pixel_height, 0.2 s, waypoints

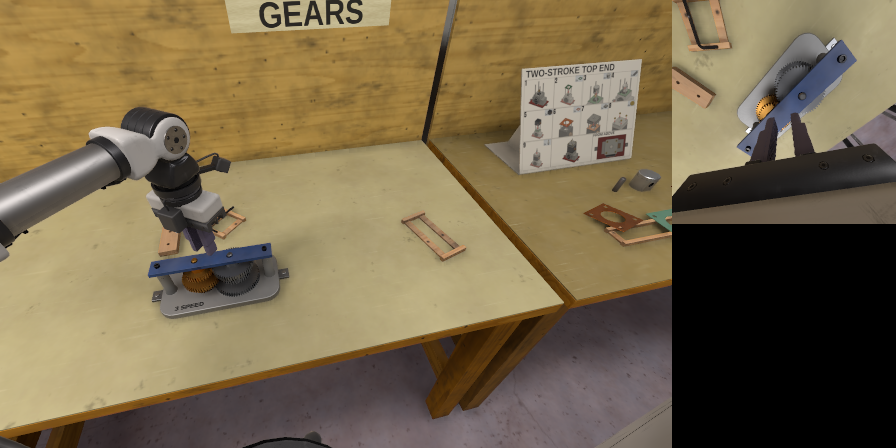R -247 429 400, 0 100 0, 94 0 -35, 20. Base. Camera 555, 0 68 73, 100 0 0

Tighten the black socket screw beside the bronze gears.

R194246126500443500500 B500500500
